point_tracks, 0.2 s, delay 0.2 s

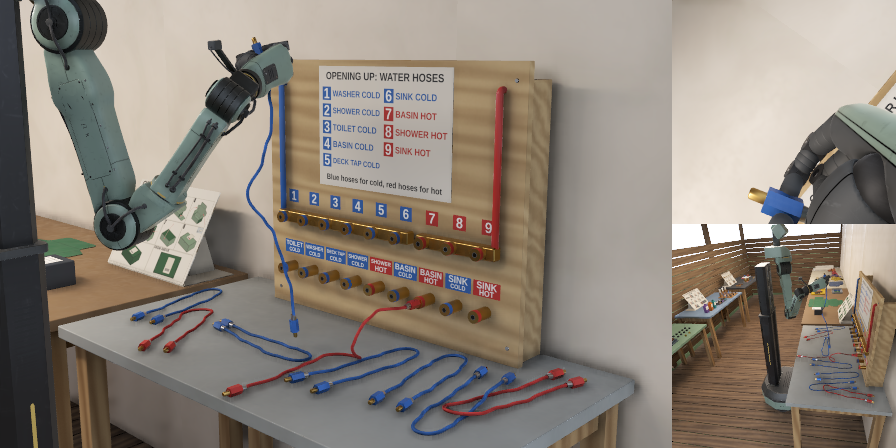R -168 -373 1848, -31 -35 89, 93 -32 20, 5, tips 23 38 129, 26 69 129, 8 54 76, -13 52 67. Base. Camera 683, -1 -98 -20
0: (271.3, 61.4, 1.742)
1: (252.6, 53.1, 1.846)
2: (263.3, 50.0, 1.851)
3: (0.023, 0.038, 0.129)
4: (0.026, 0.069, 0.129)
5: (0.008, 0.054, 0.076)
6: (-0.013, 0.052, 0.067)
base: (0.000, 0.000, 0.000)

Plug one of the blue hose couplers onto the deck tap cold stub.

0: (271.2, 61.3, 1.742)
1: (253.6, 52.8, 1.846)
2: (262.3, 50.2, 1.850)
3: (0.027, 0.063, 0.115)
4: (0.028, 0.049, 0.118)
5: (0.008, 0.054, 0.075)
